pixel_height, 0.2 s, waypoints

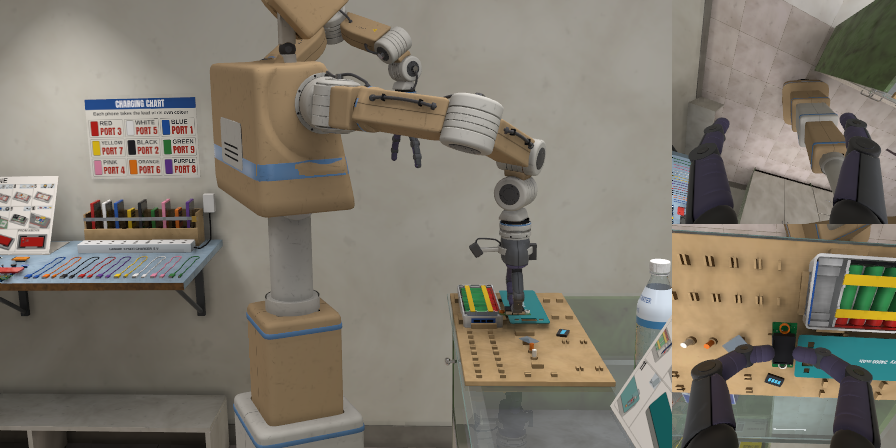R 333 525 1553, 0 100 0, 7 0 100, 18, tips 0 -18 129, 0 17 130. L 175 313 2188, 0 100 0, 35 0 -94, 126, tips 0 75 146, 0 -74 147. Base. Camera 580, -1 22 98, 100 3 0

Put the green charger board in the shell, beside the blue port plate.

R500306056500500501485t500502499i500497499 L405158267500500500500 B500500500
